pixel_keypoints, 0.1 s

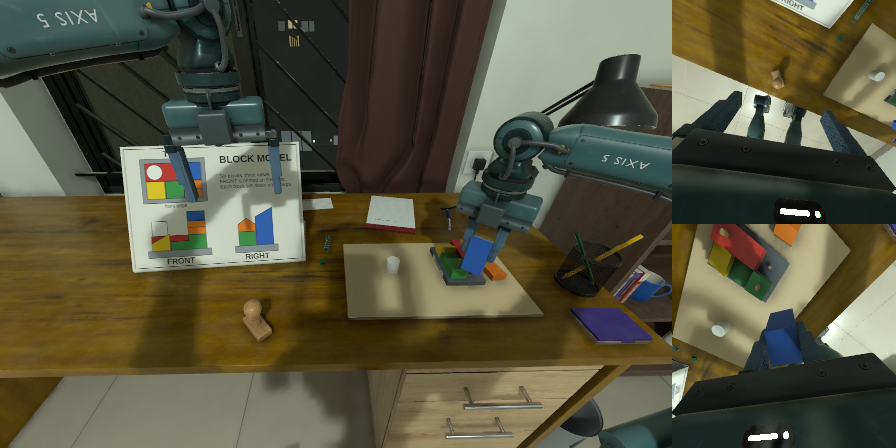R 269 48 491, 0 83 55, 76 35 -54, 35. L -149 -53 389, 0 83 56, 98 -12 18, 110. Base. Camera 1208, 0 -83 -56

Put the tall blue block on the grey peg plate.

R668433490632517479659527505 L379314500 B500500500
